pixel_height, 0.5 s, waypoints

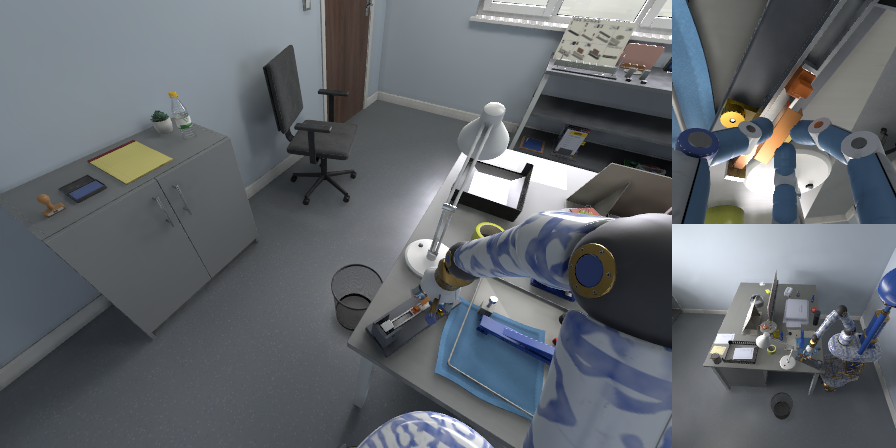R 242 673 389, -1 96 26, -55 -22 80, 14, tips 0 -18 147, 12 7 146, -10 7 146. Base. Head 31 46. Camera 764, 0 72 70, 100 0 0

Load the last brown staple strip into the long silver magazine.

R427296086499500500486t500505498i499497499m501497499 B500500500
